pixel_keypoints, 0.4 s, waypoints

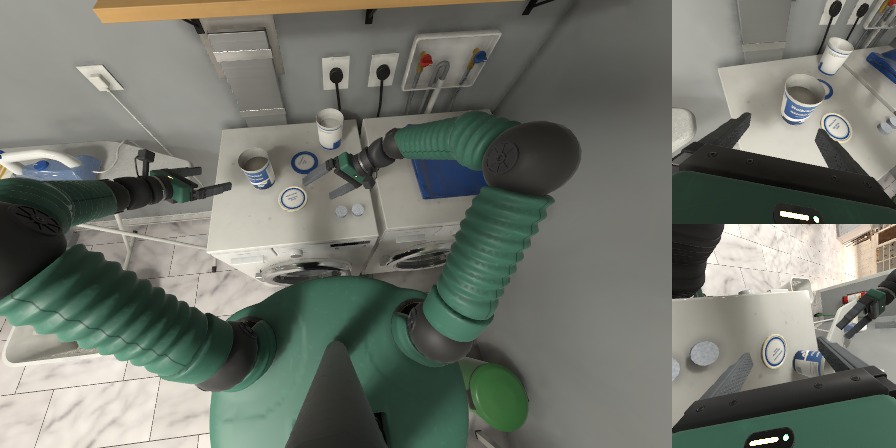R -48 -110 697, -77 34 54, -63 -24 -74, 110. L -385 -141 696, 35 -33 88, 88 44 -19, 110. Base. Camera 737, 0 -41 -91

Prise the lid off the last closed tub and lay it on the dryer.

R515418490497456492469433492 L338441501392444501360419501 B500500500
